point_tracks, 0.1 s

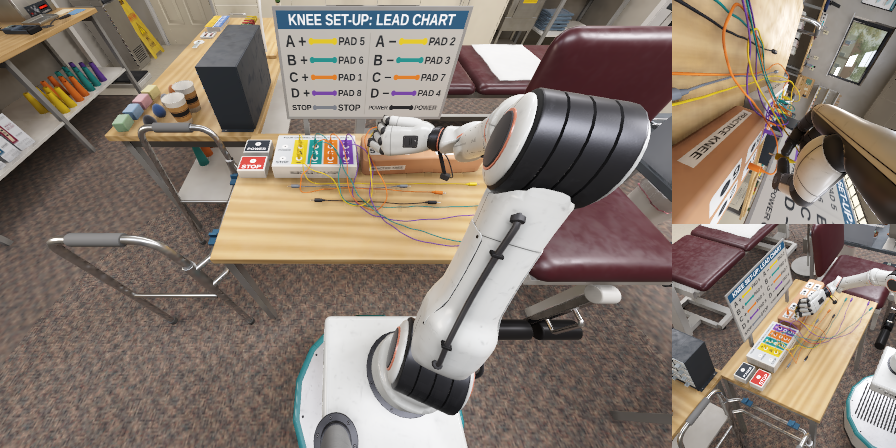R 154 -300 812, -25 -54 81, -97 21 -16, 0, tips 25 53 154, 26 79 156, 9 64 89, -14 61 80, -31 59 72. Base. Head 0 54. Camera 625, 0 -58 -81
0: (396.8, 143.7, 0.715)
1: (383.5, 133.5, 0.813)
2: (377.9, 134.4, 0.810)
3: (0.025, 0.053, 0.154)
4: (0.026, 0.079, 0.156)
5: (0.009, 0.064, 0.089)
6: (-0.014, 0.061, 0.080)
7: (-0.031, 0.059, 0.072)
base: (0.000, 0.000, 0.000)
head: (0.001, 0.951)

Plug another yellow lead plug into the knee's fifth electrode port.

0: (396.0, 144.8, 0.721)
1: (382.8, 134.5, 0.819)
2: (377.3, 135.4, 0.816)
3: (0.027, 0.072, 0.144)
4: (0.030, 0.061, 0.145)
5: (0.009, 0.063, 0.090)
6: (-0.015, 0.061, 0.079)
7: (-0.031, 0.059, 0.073)
